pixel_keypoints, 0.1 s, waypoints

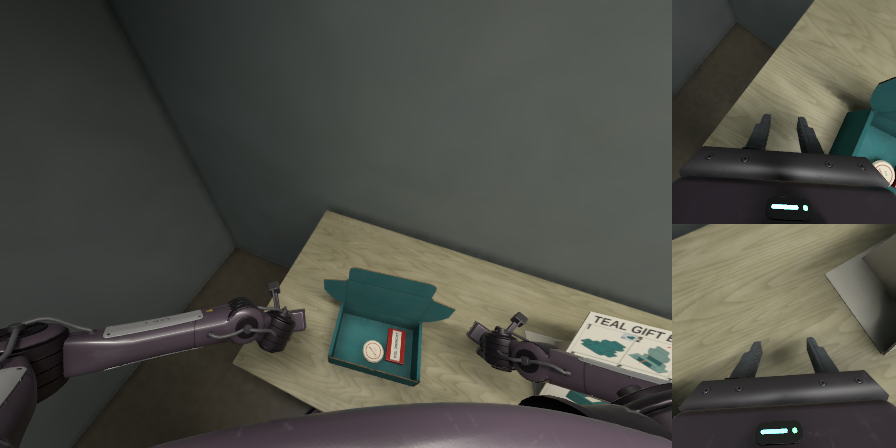R 438 334 756, 35 27 90, 73 52 -45, 64. L -138 265 740, -6 21 98, 99 -11 9, 38. Base. Camera 862, 0 -64 -77

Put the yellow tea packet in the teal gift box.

R661678509642653506668687502 L445647500461634501441639500 B500500500
